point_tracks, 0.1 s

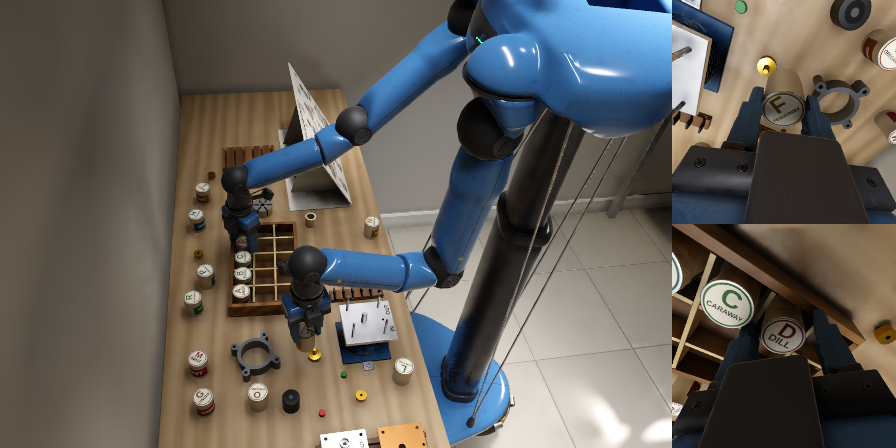R -253 51 1513, -5 70 71, -77 -48 42, 59. L -68 238 1233, -5 71 70, -91 25 -32, 42. Base. Camera 2017, 5 -71 -71
0: (239.1, 210.0, 1.428)
1: (252.7, 248.9, 1.496)
2: (232.4, 234.5, 1.530)
10: (305.4, 296.8, 1.149)
11: (291.5, 334.7, 1.223)
12: (317.6, 325.8, 1.243)
base: (0.000, 0.000, 0.000)

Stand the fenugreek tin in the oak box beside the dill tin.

0: (239.3, 209.6, 1.427)
1: (252.9, 248.5, 1.495)
2: (232.6, 234.2, 1.529)
10: (297.0, 282.0, 1.176)
11: (285.0, 316.3, 1.257)
12: (308.4, 314.2, 1.265)
